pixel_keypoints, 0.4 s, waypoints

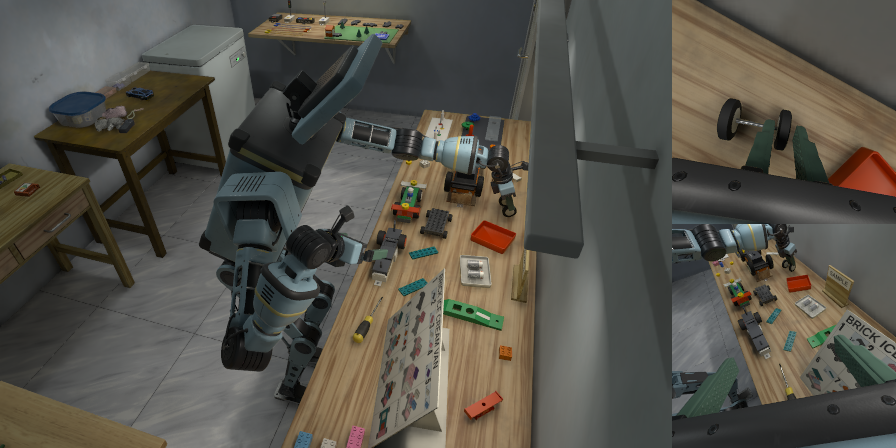R 64 51 1141, 58 2 82, 77 31 -55, 110. L 631 -70 1709, 40 72 56, -7 64 -76, 23. Base. Camera 1127, -4 -76 -64

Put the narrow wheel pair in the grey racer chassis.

R497532500 L665433502673477502671466502 B500500500
